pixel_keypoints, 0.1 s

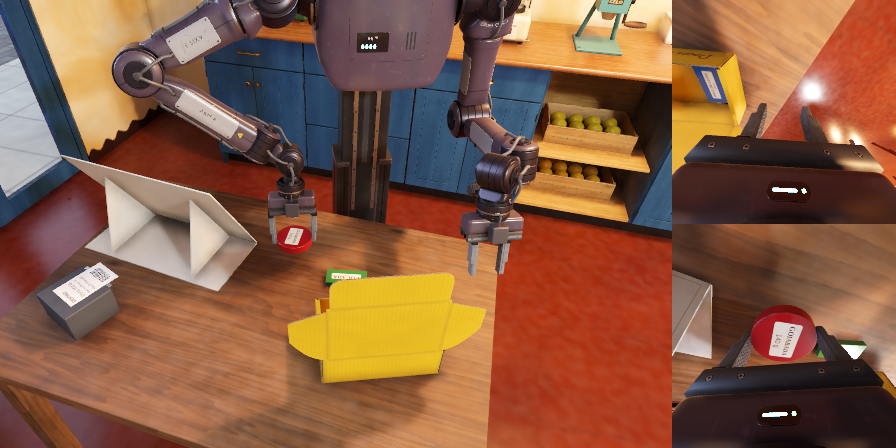R -107 33 1183, 2 89 46, 99 -6 8, 89. L 313 92 967, 2 91 41, 100 -6 7, 48. Base. Camera 844, 1 -77 -63

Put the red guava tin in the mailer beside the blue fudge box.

R462456463444525465485521464 L654485500664562500632566500 B500500500
